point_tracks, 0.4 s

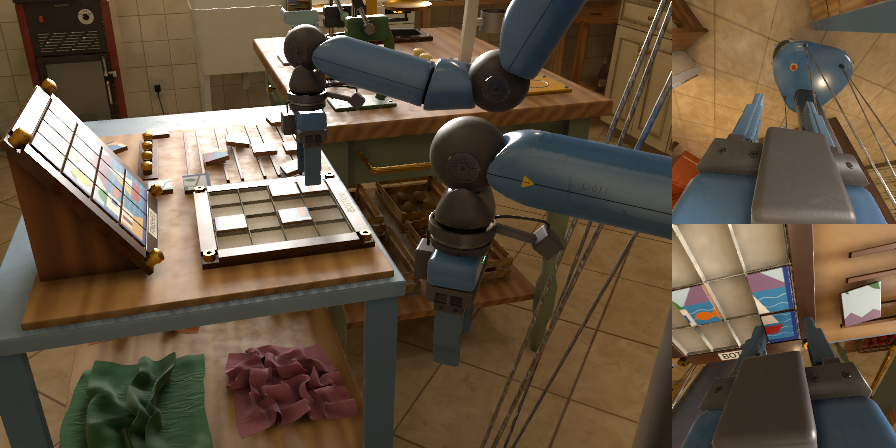R -50 -96 1185, 0 89 46, -24 -44 86, 56. L 135 129 744, 2 89 46, 36 -43 83, 56. Base. Camera 1399, -1 -89 -46
0: (306.4, 106.9, 1.131)
1: (312.3, 178.5, 1.152)
2: (303.8, 162.9, 1.218)
10: (459.6, 244.3, 0.689)
11: (458.9, 317.3, 0.776)
12: (444.6, 355.4, 0.713)
base: (0.000, 0.000, 0.000)

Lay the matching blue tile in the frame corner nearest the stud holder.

0: (304.3, 89.8, 1.198)
1: (307.0, 158.0, 1.219)
2: (299.1, 144.2, 1.285)
10: (459.6, 244.2, 0.689)
11: (458.9, 317.2, 0.776)
12: (444.6, 355.3, 0.713)
